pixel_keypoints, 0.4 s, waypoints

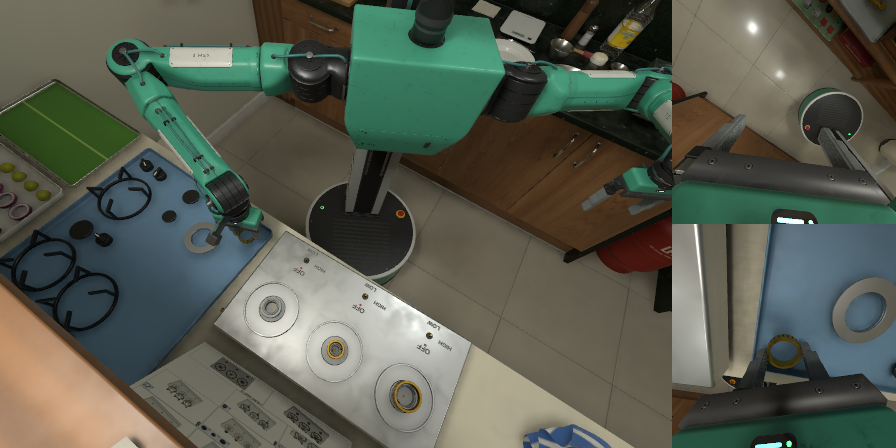R -251 25 849, -7 46 89, -98 -21 3, 49. L 670 -41 737, -7 46 89, -100 -8 -3, 110. Base. Camera 833, 7 -46 -89

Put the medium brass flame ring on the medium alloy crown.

R404501381425537396403528397 L822430500747470500798477500 B500500500
